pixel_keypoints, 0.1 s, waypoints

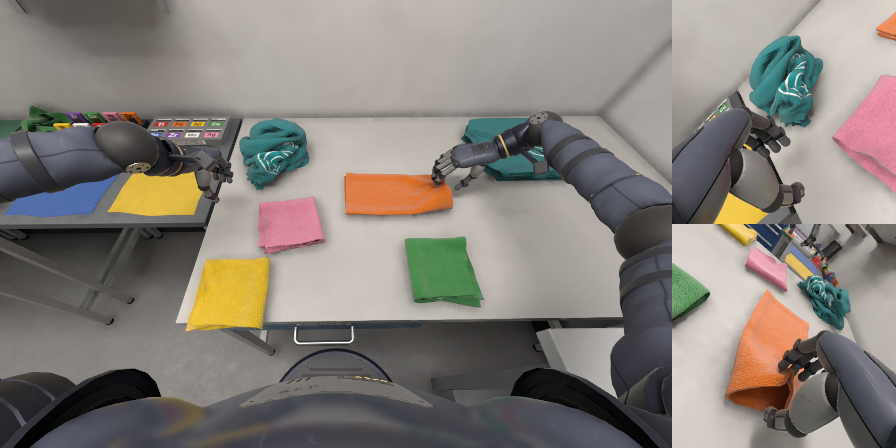R 311 -110 681, -21 53 82, -98 -17 -14, 47, tips 15 16 124, 21 78 125, 4 78 125, -13 78 122, -28 80 109. L -270 -85 577, 0 56 83, -17 82 -55, 46, tips 15 -16 125, 21 -78 126, 4 -78 125, -13 -78 122, -28 -80 110. Base. Head 0 56. Camera 1381, 0 -56 -83

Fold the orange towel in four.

R640389500620443499600436500t500500500i499498500m501501500r500499500l500500500 L362385509379464504392430511t500500500i500502500m500500500r500501500l500500500 B500500500 E500498
